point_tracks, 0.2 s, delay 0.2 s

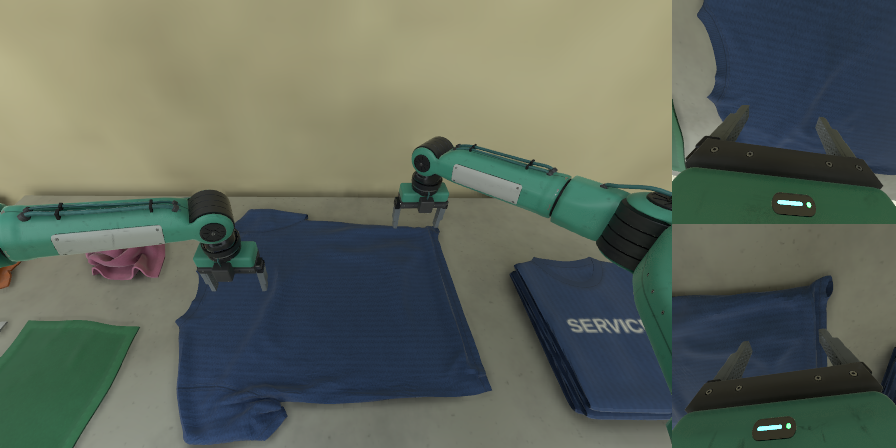R 215 -4 808, 1 70 72, 100 -2 1, 100. L -213 133 657, 0 70 71, 100 0 0, 100. Base. Head 0 46. Camera 1474, 0 -69 -72
0: (423.7, 186.8, 0.722)
1: (392.4, 222.0, 0.808)
2: (436.7, 221.2, 0.809)
10: (223.6, 248.7, 0.571)
11: (265.4, 283.4, 0.657)
12: (210.9, 283.7, 0.657)
base: (0.000, 0.000, 0.000)
head: (-0.002, 0.799)

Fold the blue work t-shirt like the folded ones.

0: (423.6, 186.9, 0.721)
1: (392.3, 222.1, 0.807)
2: (436.5, 221.3, 0.808)
10: (223.3, 248.8, 0.571)
11: (265.2, 283.6, 0.656)
12: (210.7, 283.8, 0.656)
base: (0.026, -0.003, 0.004)
